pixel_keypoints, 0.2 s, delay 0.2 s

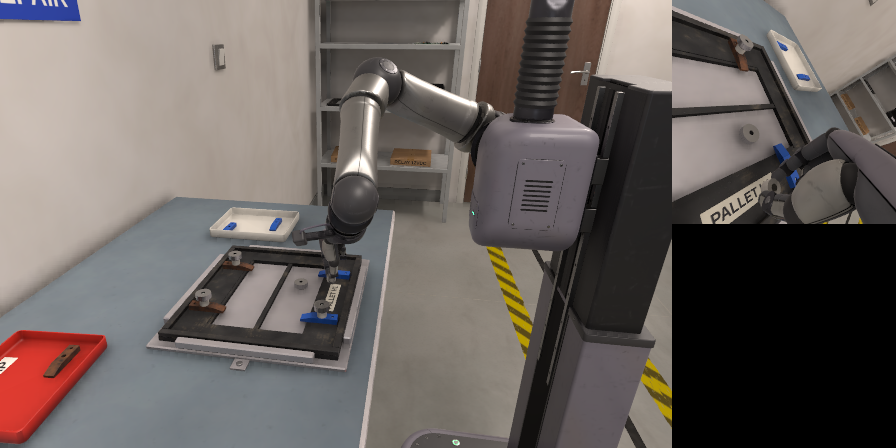R -10 90 812, 0 92 40, -25 -39 89, 5, tips 13 26 104, 13 51 105, 5 37 56, -9 35 50. Base. Camera 458, 0 -92 -40

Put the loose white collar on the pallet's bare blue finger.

R499447575502537576496532565t501505499i501495499m500500500r500500500
